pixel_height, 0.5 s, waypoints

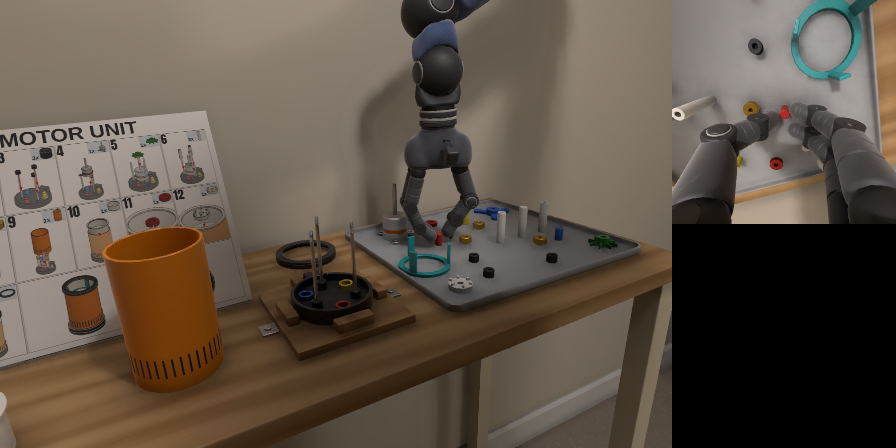R 164 272 740, 1 100 0, -100 1 0, 12, tips 0 -18 177, 15 16 178, -15 17 178. Base. Camera 307, -2 32 95, 100 7 0

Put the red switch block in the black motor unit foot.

R437226035500500500491t500503499i500497500m500491500
